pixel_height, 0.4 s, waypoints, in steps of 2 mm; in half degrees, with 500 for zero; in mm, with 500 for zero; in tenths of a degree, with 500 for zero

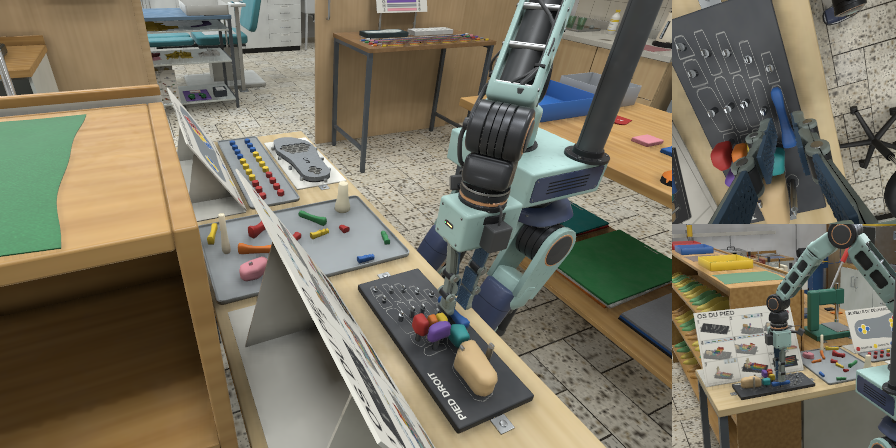R 206 465 499, 0 100 0, 92 0 39, 21. Base. Camera 1389, 1 55 83, 100 -3 0

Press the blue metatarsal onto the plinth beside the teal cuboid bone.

R450291462500499500500 B500500500
